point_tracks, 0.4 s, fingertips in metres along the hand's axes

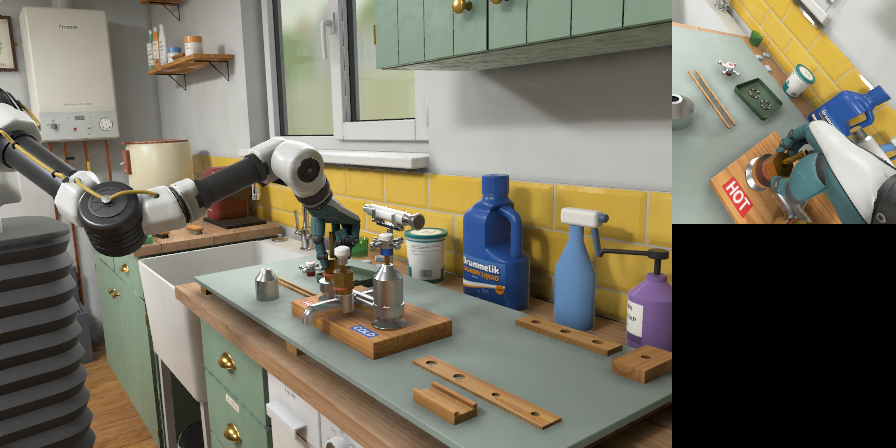R -7 71 1121, 4 98 17, 59 -16 79, 28, tips 14 25 124, 24 67 126, 6 68 125, -10 40 62, -21 39 57. Base. Camera 416, -4 -98 -18
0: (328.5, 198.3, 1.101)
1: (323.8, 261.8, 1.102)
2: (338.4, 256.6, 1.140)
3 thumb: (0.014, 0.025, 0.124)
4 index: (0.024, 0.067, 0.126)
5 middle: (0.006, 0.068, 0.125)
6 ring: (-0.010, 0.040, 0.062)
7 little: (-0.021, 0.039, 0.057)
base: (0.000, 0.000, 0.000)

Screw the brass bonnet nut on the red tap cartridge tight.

0: (328.6, 198.2, 1.101)
1: (322.8, 259.7, 1.119)
2: (339.3, 258.4, 1.124)
3 thumb: (0.018, 0.047, 0.118)
4 index: (0.022, 0.056, 0.122)
5 middle: (0.006, 0.060, 0.122)
6 ring: (-0.010, 0.040, 0.058)
7 little: (-0.021, 0.040, 0.053)
